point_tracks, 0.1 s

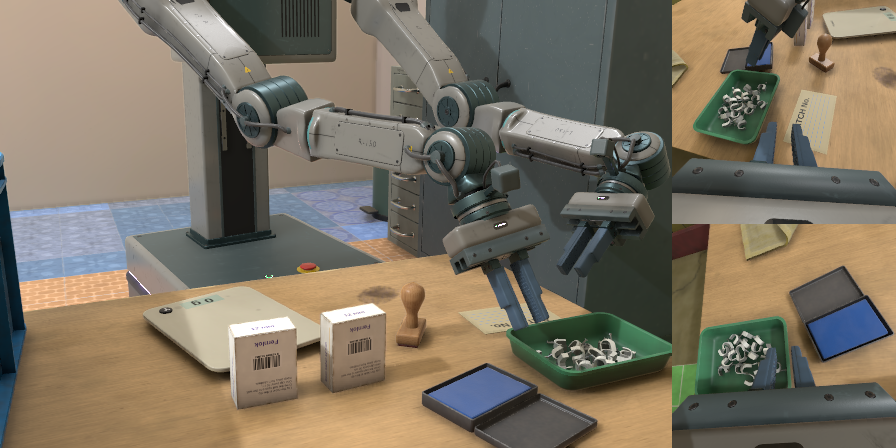R 223 106 798, 34 91 -24, -91 26 -30, 18. L 328 57 946, -60 72 -35, -56 -6 83, 18. Camera 390, 0 -96 -27
0: (486.3, 220.3, 0.826)
1: (540.7, 309.3, 0.804)
2: (513.3, 319.4, 0.792)
10: (613.2, 202.4, 0.988)
11: (561.9, 262.8, 0.962)
12: (585.4, 265.8, 0.930)

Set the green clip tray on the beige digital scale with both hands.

0: (486.4, 227.5, 0.830)
1: (540.6, 316.3, 0.807)
2: (513.4, 326.5, 0.795)
10: (612.2, 209.0, 0.992)
11: (561.0, 269.3, 0.965)
12: (584.4, 272.5, 0.933)
